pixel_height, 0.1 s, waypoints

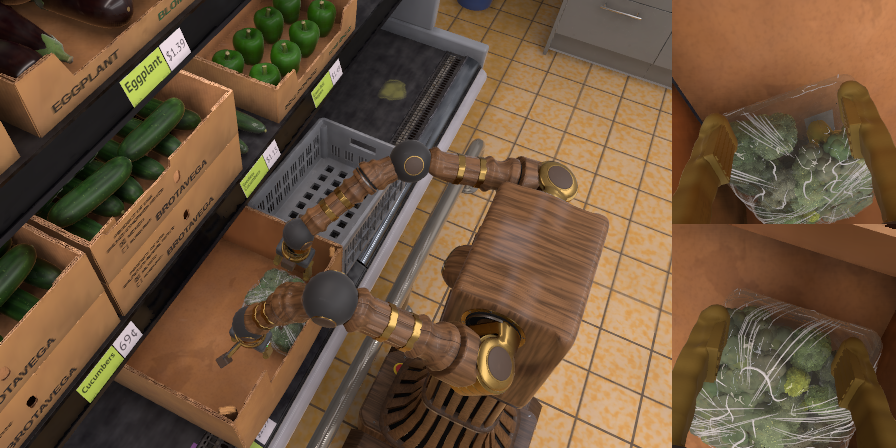R -54 1348 832, -8 98 19, 89 16 -42, 70. L -143 1355 620, -6 97 23, -89 -16 42, 70. Camera 1493, 3 81 58, 100 -4 0

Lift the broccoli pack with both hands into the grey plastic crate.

R295264130498500500500 L250347121500500501500
